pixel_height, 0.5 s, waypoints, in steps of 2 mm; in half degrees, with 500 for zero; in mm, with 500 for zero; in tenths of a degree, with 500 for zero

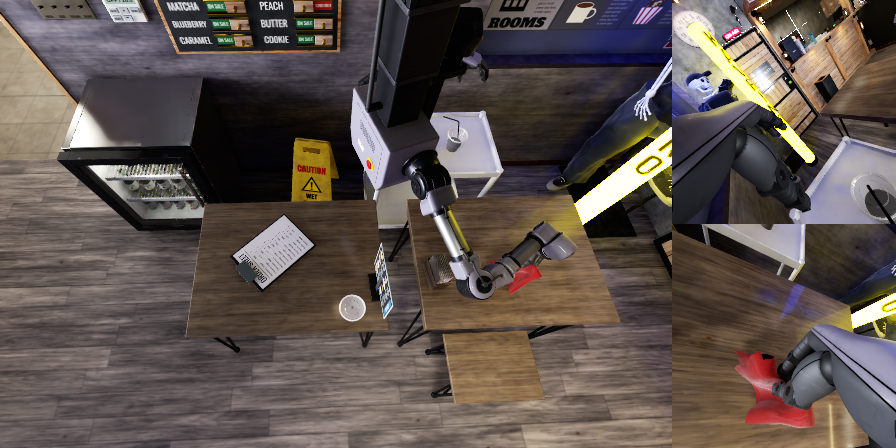R 749 1266 470, -15 93 -34, 37 37 85, 0, tips 15 34 124, 21 49 125, 5 49 126, -11 48 122, -28 48 110. L 634 1116 1292, 34 93 -16, -85 37 38, 94, tips 15 8 124, 25 -101 125, 5 -102 126, -16 -101 122, -39 -98 105. Base. Camera 2200, 1 90 45, 100 -2 0

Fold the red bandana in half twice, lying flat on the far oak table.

R518261444496500502500t503529488i499483492m500491495r500499499l500500500 L471078542500500500499t500499500i500500500m500500499r500500500l500499499 B500500500
